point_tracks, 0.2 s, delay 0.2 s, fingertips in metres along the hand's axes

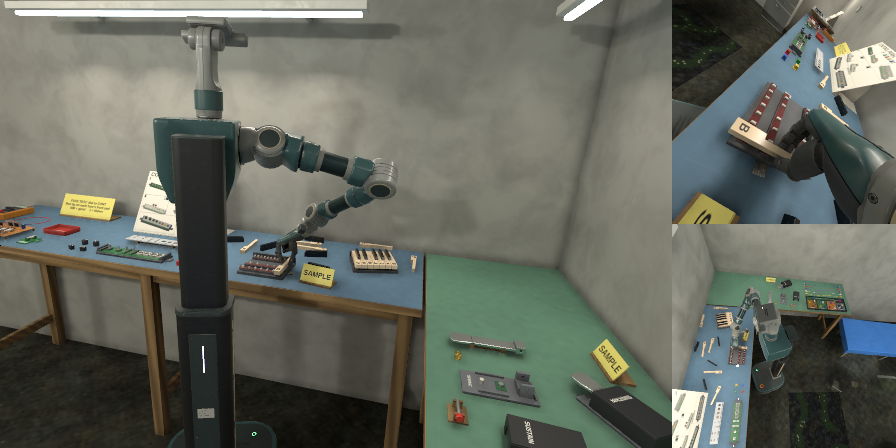R -187 144 1447, -8 96 29, -96 -15 24, 8, tips 12 33 124, 17 56 125, 3 57 124, -10 43 56, -22 42 51. Base. Camera 590, 5 -96 -28
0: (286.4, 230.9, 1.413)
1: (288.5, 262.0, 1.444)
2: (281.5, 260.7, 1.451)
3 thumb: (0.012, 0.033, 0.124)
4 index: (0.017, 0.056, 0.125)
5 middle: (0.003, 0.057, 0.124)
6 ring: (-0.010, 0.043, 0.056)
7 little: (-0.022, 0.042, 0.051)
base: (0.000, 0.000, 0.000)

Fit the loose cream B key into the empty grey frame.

0: (285.8, 225.6, 1.412)
1: (288.4, 257.0, 1.442)
2: (280.5, 255.4, 1.450)
3 thumb: (0.013, 0.030, 0.124)
4 index: (0.017, 0.061, 0.125)
5 middle: (0.002, 0.062, 0.124)
6 ring: (-0.010, 0.042, 0.058)
7 little: (-0.021, 0.041, 0.052)
